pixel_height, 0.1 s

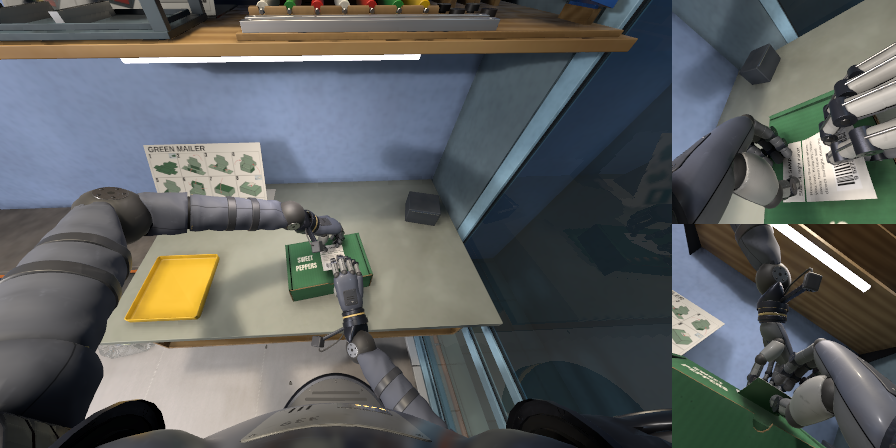R 0 586 333, -19 37 91, -8 -93 36, 12, tips 15 33 124, 22 61 125, 4 61 125, -12 58 121, -27 61 109. L -15 605 414, 0 100 0, -85 0 -53, 25, tips 15 -27 125, 21 -66 125, 4 -67 125, -12 -67 122, -27 -69 109. Base. Head 0 50. Camera 704, 0 77 64, 100 0 0

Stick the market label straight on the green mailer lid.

R335264117500500500509t499492500i499502500m500502500r500505500l500505500 L330247091500500500497t501496500i500500501m500499501l500500500 B500500500
